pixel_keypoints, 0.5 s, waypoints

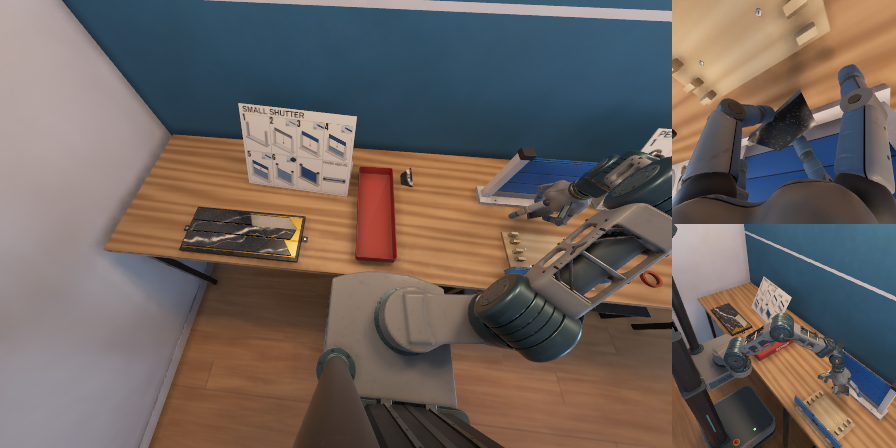R 727 -53 785, 22 26 94, -17 -94 30, 42, tips 0 -30 157, 98 0 156, 0 31 157, -98 0 156. Base. Head 6 63. Camera 1534, 0 -45 -89

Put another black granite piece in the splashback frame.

R680464447668475463658460451t500508497i500500500m500487495r500500500 B500500500 E499500
